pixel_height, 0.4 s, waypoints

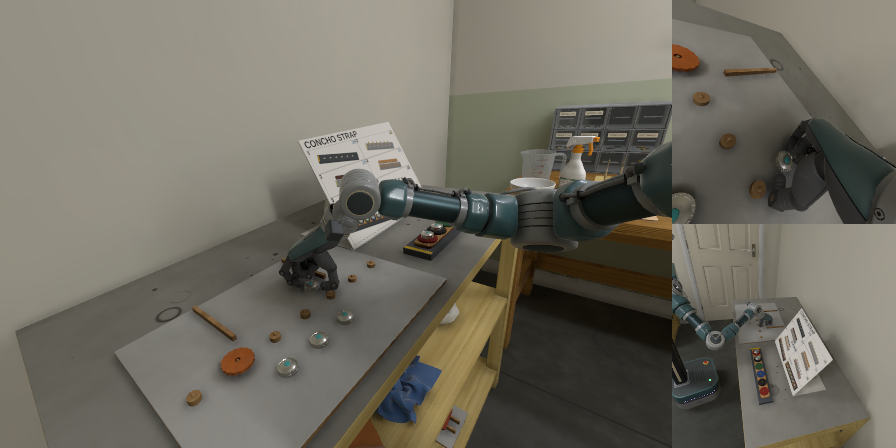R -79 349 526, -1 100 0, -96 -1 27, 24, tips 17 19 106, 16 74 107, 6 43 74, -10 40 66, -21 39 60. Base. Camera 352, -3 37 93, 100 9 0

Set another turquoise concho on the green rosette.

R311289002500500500492t500505500i500493500m500500500r500500500l499500500 B500500500
